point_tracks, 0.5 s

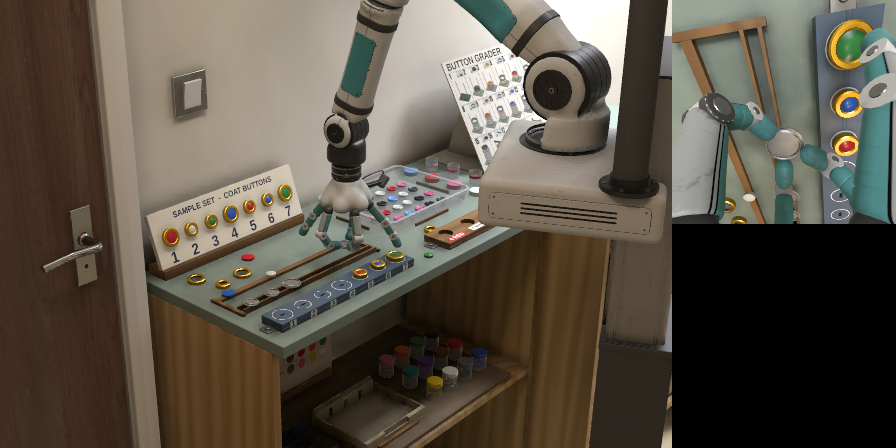R 21 44 2157, 0 92 40, -27 39 -88, 32, tips 0 -24 133, 98 -32 140, 14 19 132, -14 20 132, -102 -33 138. Base. Camera 955, -1 -92 -40
0: (345.4, 189.8, 2.109)
1: (348.7, 239.3, 2.180)
2: (342.0, 249.6, 2.134)
3: (0.000, -0.024, 0.133)
4: (0.098, -0.032, 0.140)
5: (0.014, 0.019, 0.132)
6: (-0.014, 0.020, 0.132)
7: (-0.102, -0.033, 0.138)
base: (0.000, 0.000, 0.000)

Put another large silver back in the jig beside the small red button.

0: (341.7, 204.8, 2.039)
1: (350.5, 259.2, 2.093)
2: (333.5, 262.6, 2.080)
3: (0.000, -0.021, 0.131)
4: (0.090, -0.029, 0.145)
5: (0.012, 0.017, 0.130)
6: (-0.012, 0.016, 0.130)
7: (-0.092, -0.030, 0.144)
